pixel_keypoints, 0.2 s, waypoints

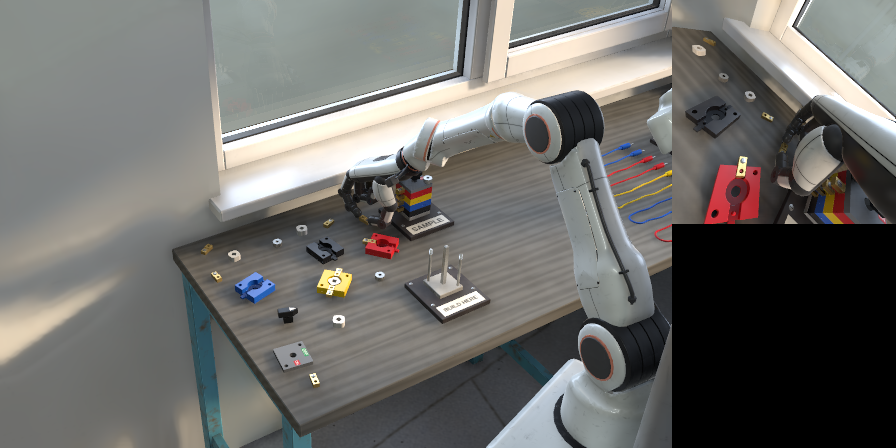R 64 -8 1917, -9 81 58, -74 -44 50, 9, tips 24 44 155, 26 86 157, 9 62 90, -14 59 80, -31 59 73. Base. Camera 1128, 0 -81 -59

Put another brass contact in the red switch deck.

R532419493529489494522484492t501511496i501491496m500502499r500501500l501500500
